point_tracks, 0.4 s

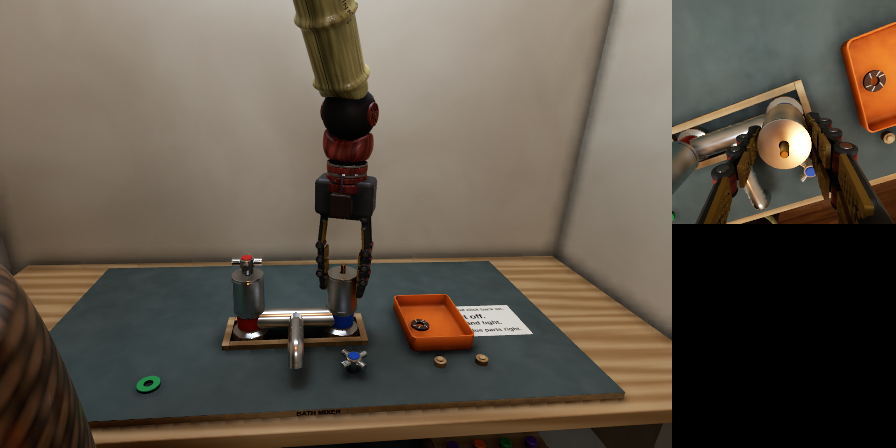R 11 94 706, -3 94 35, 98 10 -19, 51. Base. Camera 448, 3 -94 -34
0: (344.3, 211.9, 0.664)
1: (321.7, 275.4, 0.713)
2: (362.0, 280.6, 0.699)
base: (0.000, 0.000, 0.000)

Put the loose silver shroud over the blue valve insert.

0: (343.2, 213.1, 0.664)
1: (317.4, 276.2, 0.714)
2: (365.9, 282.0, 0.698)
